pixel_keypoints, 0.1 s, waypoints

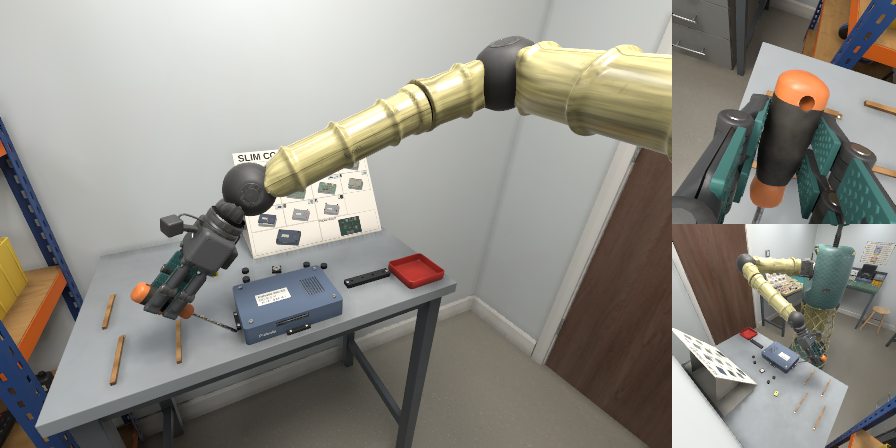R -284 123 515, -63 78 5, -43 -41 80, 32. Base. Camera 472, 1 -90 -44

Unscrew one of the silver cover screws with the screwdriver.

R372525499330620504330596495 B500500500
